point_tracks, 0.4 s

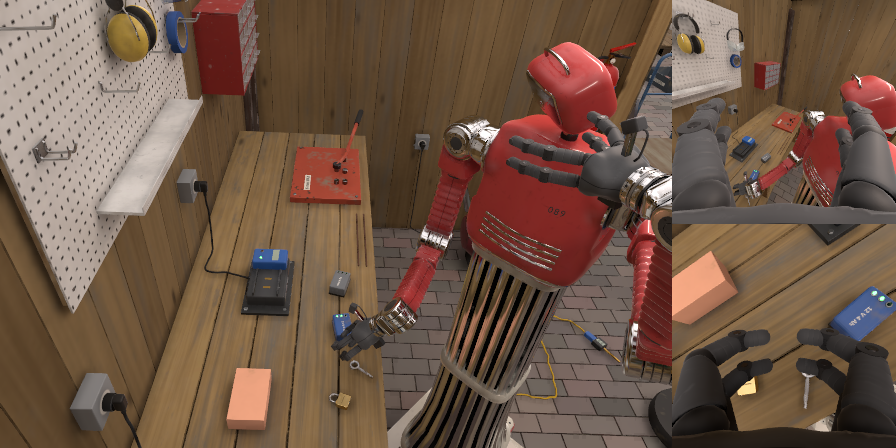R 17 352 1423, -63 48 61, 47 -38 79, 26, tips 18 -21 131, 18 21 131, -18 21 131, -18 -21 131. L 344 -131 767, -39 -53 75, 92 -31 26, 126, tips 18 74 147, 18 -74 147, -18 -74 147, -18 74 147. Camera 1274, 4 -78 -63
0: (368.6, 329.8, 1.350)
1: (337.0, 348.8, 1.405)
2: (344.3, 339.7, 1.441)
3: (0.018, -0.021, 0.131)
4: (0.018, 0.021, 0.131)
5: (-0.018, 0.021, 0.131)
6: (-0.018, -0.021, 0.131)
10: (617.5, 174.4, 0.677)
11: (590.8, 127.2, 0.786)
12: (516.2, 151.8, 0.749)
13: (0.018, 0.074, 0.147)
14: (0.018, -0.074, 0.147)
15: (-0.018, -0.074, 0.147)
16: (-0.018, 0.074, 0.147)

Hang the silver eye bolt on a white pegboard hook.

0: (375.3, 343.9, 1.367)
1: (348.5, 357.7, 1.445)
2: (357.6, 347.8, 1.474)
4: (0.018, 0.022, 0.131)
5: (-0.018, 0.022, 0.131)
6: (-0.018, -0.022, 0.131)
10: (617.2, 174.3, 0.678)
11: (590.6, 127.1, 0.787)
12: (516.0, 151.8, 0.749)
